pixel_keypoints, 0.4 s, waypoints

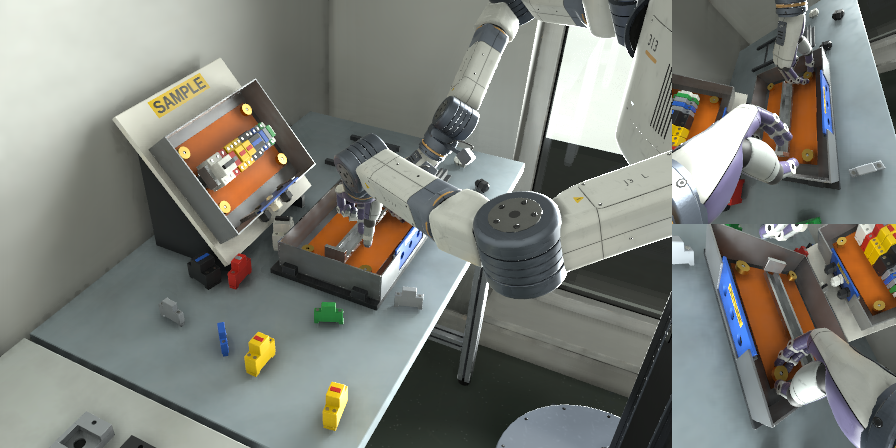R 153 -24 1390, 7 80 60, -97 20 -16, 14, tips 11 33 124, 24 62 125, 6 62 126, -9 41 57, -21 40 52. L 56 17 1193, 0 85 53, 1 53 -85, 26, tips 16 -26 124, 24 -68 125, 6 -68 125, -10 -40 66, -21 -39 59. Base. Camera 837, 0 -81 -59

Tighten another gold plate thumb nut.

R571409501576481499567482502t511521493i498488496m500487494r499502498l500501499 L532425500530521502529503498t500500500i501500500m500500500r500500500l500500499 B500500500
